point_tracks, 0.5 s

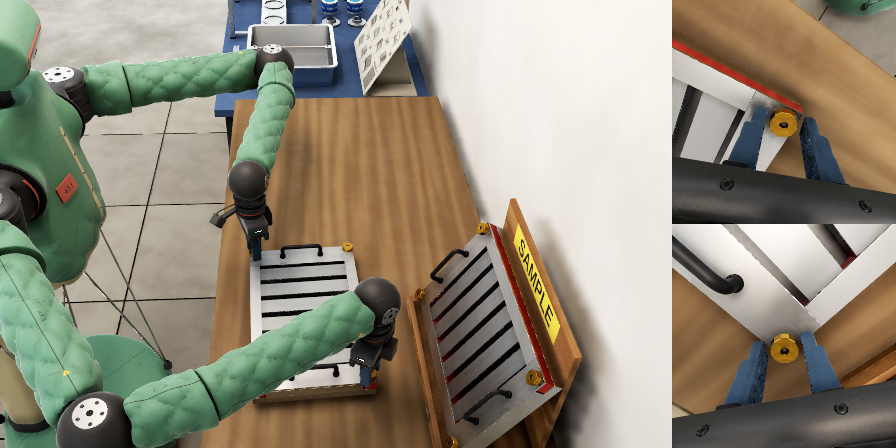R 68 295 1335, -2 75 66, 44 -59 68, 33. L -194 62 1591, -2 75 66, -38 -62 69, 33. Base. Camera 1154, 2 -75 -66
0: (372.6, 332.4, 1.256)
1: (363.7, 381.2, 1.317)
2: (374.7, 361.5, 1.353)
10: (250.0, 210.4, 1.512)
11: (249.9, 241.9, 1.609)
12: (256.5, 256.4, 1.572)
base: (0.000, 0.000, 0.000)

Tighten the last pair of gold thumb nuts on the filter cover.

0: (373.3, 331.9, 1.256)
1: (377.6, 380.5, 1.318)
2: (362.1, 361.9, 1.351)
10: (249.6, 210.6, 1.511)
11: (242.0, 247.9, 1.593)
12: (264.0, 250.4, 1.588)
